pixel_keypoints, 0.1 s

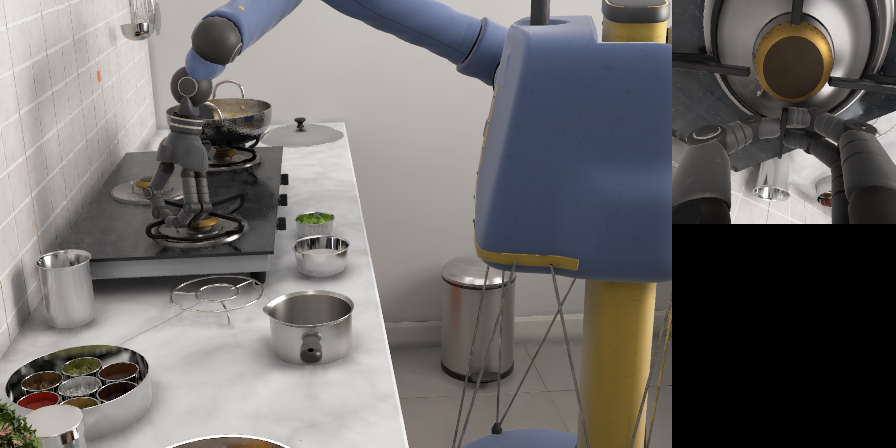R -309 3 1725, -16 97 16, 78 23 -58, 0, tips 0 -13 158, 15 8 159, -15 9 159. Base. Camera 658, -4 -95 -32

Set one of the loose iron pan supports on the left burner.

R344407499333498500340501500t500513493i500486490m500491498 B500500500
